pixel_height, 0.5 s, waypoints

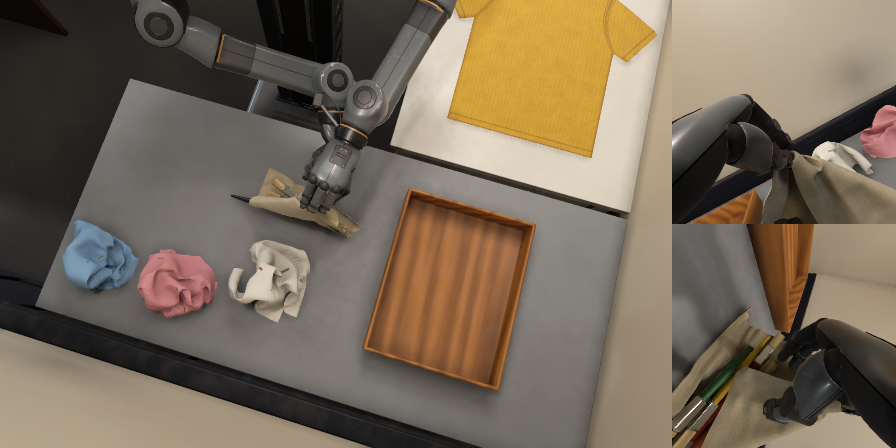R -37 1047 303, -58 52 -63, 74 0 -67, 52, tips 17 12 123, 27 81 125, 6 81 125, -16 82 121. L -54 956 244, -38 77 -52, 23 62 75, 0, tips 16 -40 125, 24 -54 126, 6 -52 127, -13 -47 121. Base. Camera 1165, 0 98 20, 100 0 0

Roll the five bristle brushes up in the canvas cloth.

R315195100500500500501t500500500i500501500r500500500 L308200209t502479492i499513495m500509496r500499500 B500500500
